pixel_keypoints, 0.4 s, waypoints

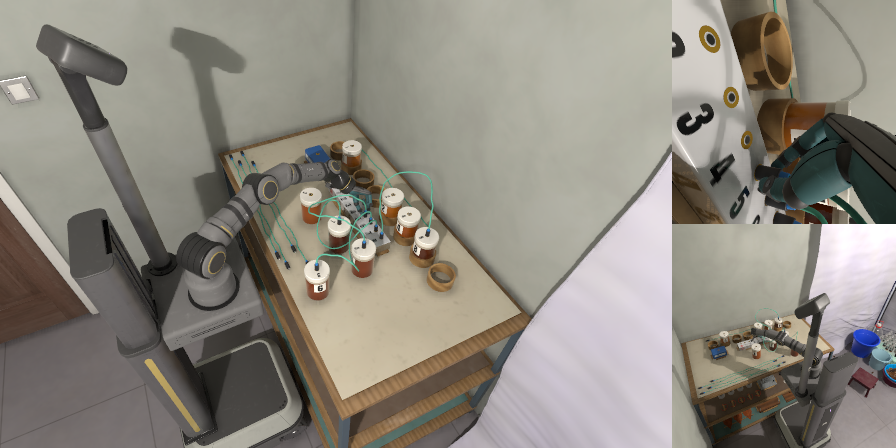R 111 -45 1575, 23 94 25, 90 -30 31, 5, tips 15 26 105, 14 49 107, 6 38 52. Base. Camera 1187, 0 -68 -73

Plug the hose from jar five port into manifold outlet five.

R520425499523474498532469500t499492500i499511498m500500504 B500500500
